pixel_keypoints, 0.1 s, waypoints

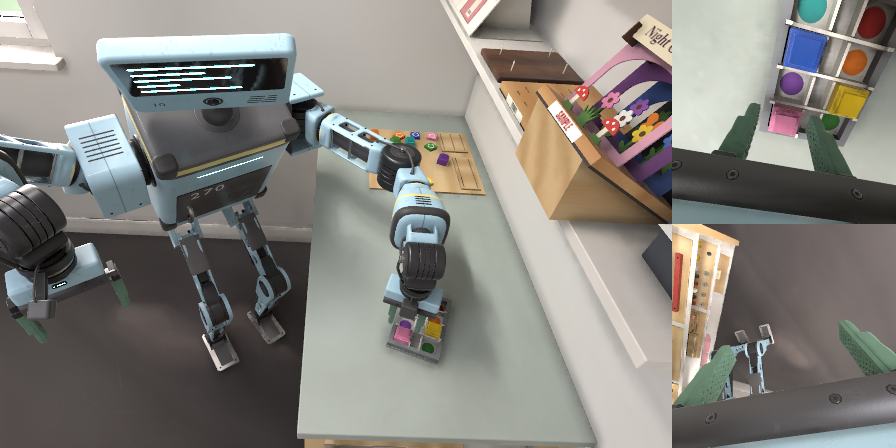R -399 145 662, -5 72 70, -83 36 -43, 110. L 154 218 932, -5 71 70, 93 29 -22, 50. Base. Camera 856, 5 -72 -70

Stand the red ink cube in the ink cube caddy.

R219560503293607503204662503 L577546554583605549554590549 B500500500
